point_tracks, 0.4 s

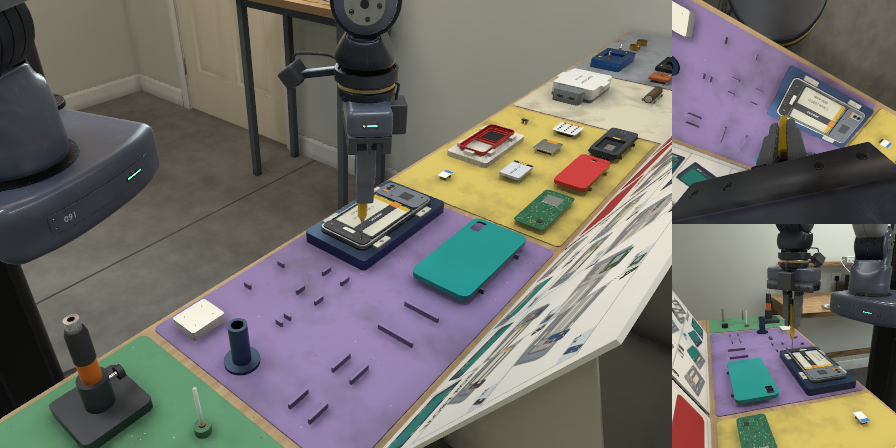R 34 -43 700, 1 84 54, -4 -54 84, 11. Base. Camera 449, -1 -83 -55
0: (365.0, 93.3, 0.634)
1: (364.3, 194.4, 0.687)
2: (362.1, 181.8, 0.713)
base: (0.000, 0.000, 0.000)

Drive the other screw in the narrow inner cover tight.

0: (364.7, 95.3, 0.633)
1: (358.1, 193.3, 0.692)
2: (366.9, 186.4, 0.706)
